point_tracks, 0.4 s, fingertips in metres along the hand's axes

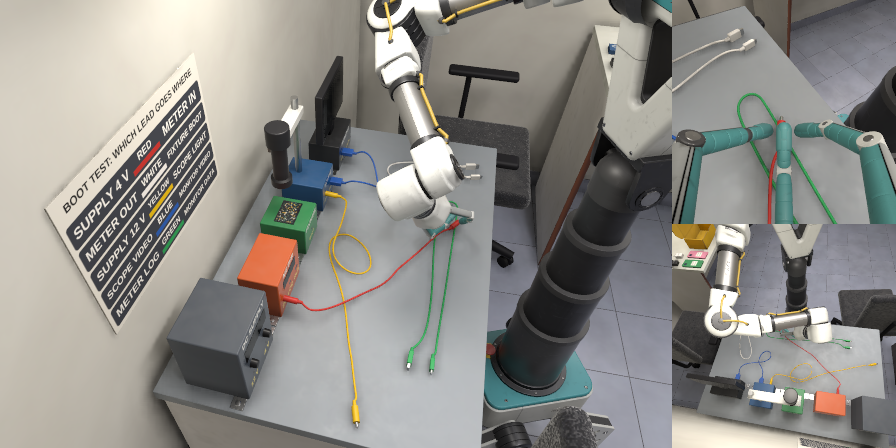R 256 -7 1114, 48 15 86, 37 86 -36, 27, tips 0 -20 200, 17 10 200, 17 -10 180. Base. Camera 1635, 0 -70 -71
0: (434.0, 210.3, 1.011)
1: (446.4, 210.7, 1.122)
2: (456.0, 228.9, 1.106)
3 thumb: (0.000, -0.020, 0.200)
4 index: (0.017, 0.010, 0.200)
5 middle: (0.017, -0.010, 0.180)
base: (0.000, 0.000, 0.000)

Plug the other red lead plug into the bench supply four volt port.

0: (431.7, 216.0, 1.026)
1: (443.6, 217.7, 1.138)
2: (452.7, 235.7, 1.121)
5 middle: (0.018, -0.010, 0.179)
